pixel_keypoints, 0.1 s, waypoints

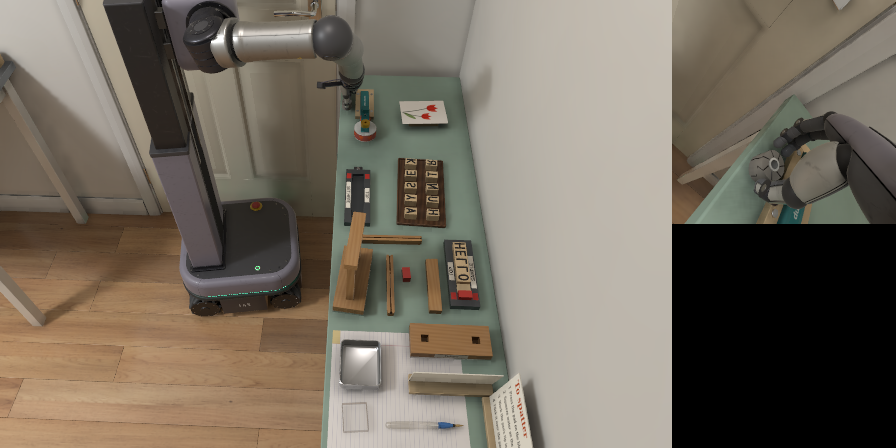R 33 -376 1625, 0 62 78, 4 -78 62, 36, tips 13 15 104, 20 64 105, 5 64 105, -8 34 55. Base. Camera 1075, 0 -62 -79

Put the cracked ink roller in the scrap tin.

R511266502510323504510308500t500503500i500497500m500496500r500500499 B500500501
